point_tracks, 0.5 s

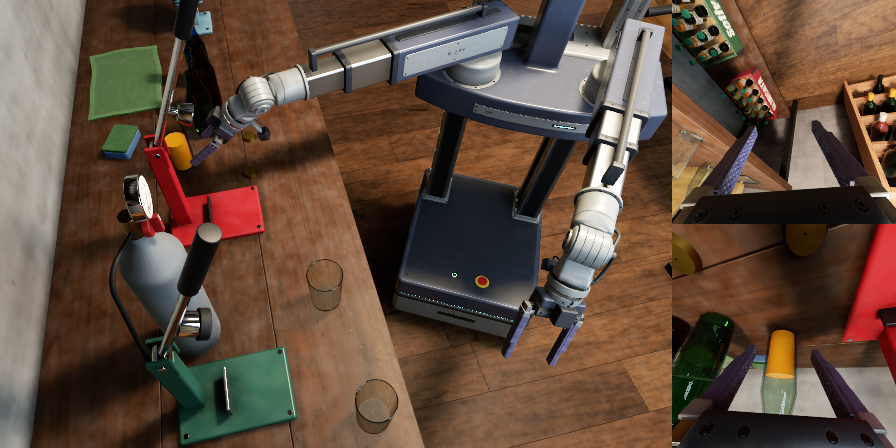R -327 -186 1190, -67 36 65, -13 81 -58, 80. L 363 244 919, -22 87 45, 97 18 12, 80. Camera 932, -1 -58 -82
0: (226.3, 122.1, 1.112)
1: (205.8, 131.9, 1.219)
2: (194.0, 161.4, 1.161)
10: (556.1, 302.5, 0.865)
11: (553.5, 357.4, 0.925)
12: (504.0, 349.2, 0.912)

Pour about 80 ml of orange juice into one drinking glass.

0: (201.7, 120.3, 1.117)
1: (183.4, 130.1, 1.223)
2: (170.5, 159.5, 1.166)
10: (556.0, 302.5, 0.865)
11: (553.5, 357.4, 0.925)
12: (504.0, 349.3, 0.912)
